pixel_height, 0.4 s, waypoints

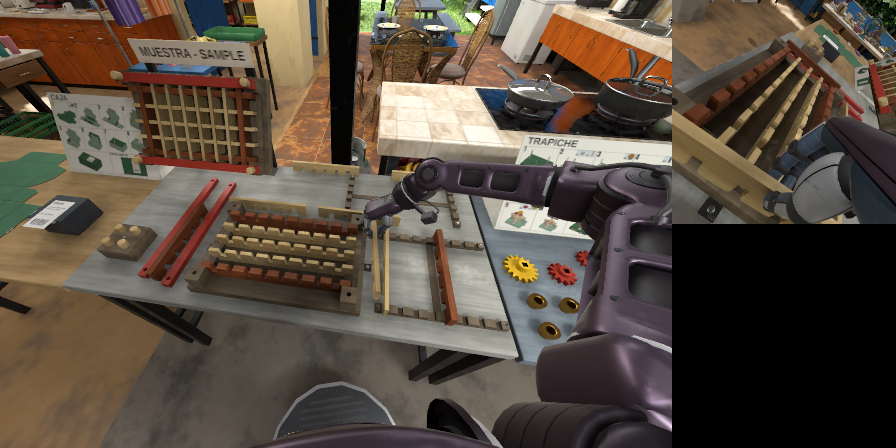R 97 468 365, -1 100 -6, -99 0 15, 5, tips 12 30 105, 20 47 106, 5 49 105, -9 36 47, -18 35 43. Base. Camera 607, 0 76 64, 100 0 0

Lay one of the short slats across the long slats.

R326229129500500501495t503512496i498493497m499494497r500499501l501500500
